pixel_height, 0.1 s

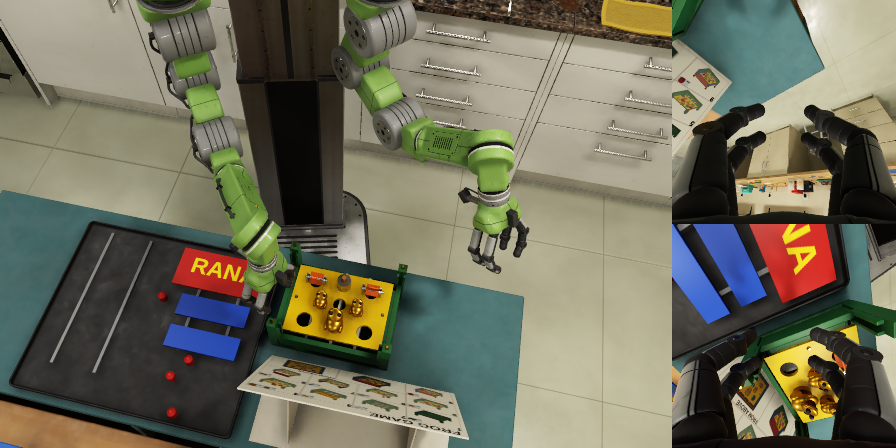R -147 1238 557, 2 100 -1, 57 0 82, 58, tips 18 -37 146, 18 37 146, -18 37 146, -18 -37 146. L 335 1107 578, 23 90 -36, 78 5 63, 43, tips 18 30 146, 18 -29 146, -18 -30 146, -18 29 146. Base. Camera 1363, 0 86 51, 100 0 0

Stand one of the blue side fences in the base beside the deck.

R243298102501472502501t500500500i500500500m500499500r500500500 L499255256500500500499t500499500i500500500m500500500r500500500 B500500500
